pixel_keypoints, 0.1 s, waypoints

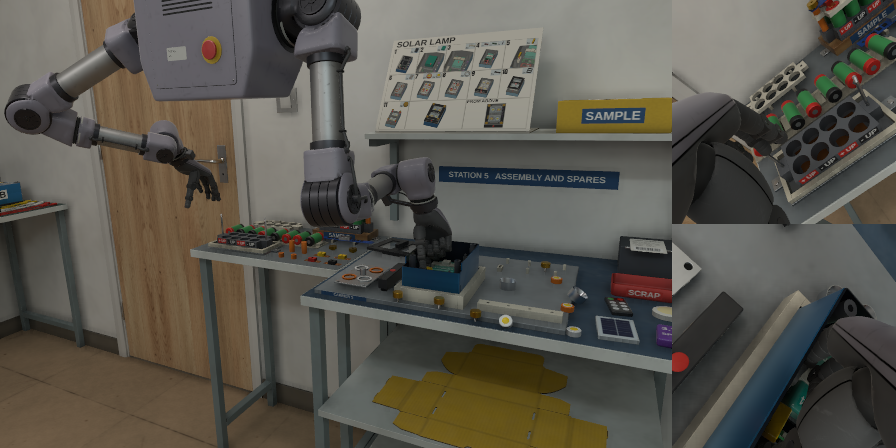R 217 101 1208, -3 97 -24, 49 23 84, 23, tips 15 20 125, 23 73 125, 5 44 74, -11 40 66, -27 37 59. L -399 -70 1509, 3 97 23, -48 22 -85, 96, tips 15 12 123, 26 -105 124, 5 -106 125, -16 -106 122, -40 -102 103. Base. Camera 451, -3 -97 -23

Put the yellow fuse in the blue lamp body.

R589490500586561502591564497t501501500i500499500m500500499r500500499l500500500 L362404500t500500500 B500500500
